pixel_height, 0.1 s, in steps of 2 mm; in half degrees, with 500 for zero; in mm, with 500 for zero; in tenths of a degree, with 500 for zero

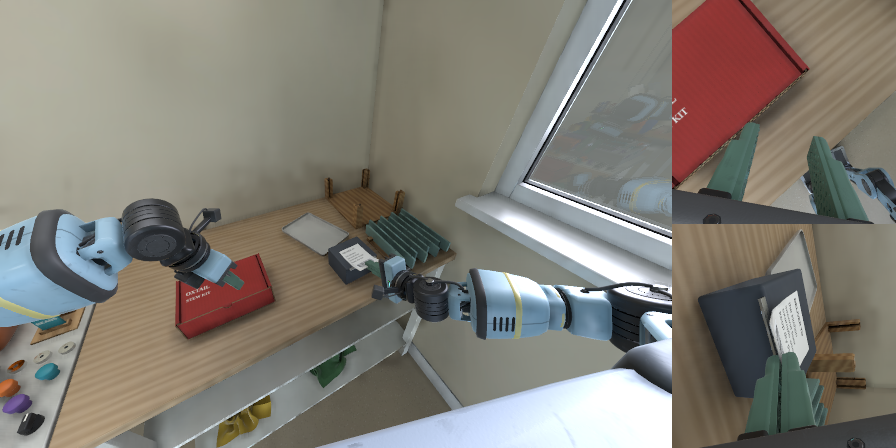R 101 497 446, -49 37 79, -20 -93 31, 0. L -238 404 320, 14 94 30, 90 0 -43, 40. Base. Camera 1450, 0 61 79, 100 0 0

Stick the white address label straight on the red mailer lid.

R373265482500500500501 L228279523 B500500500
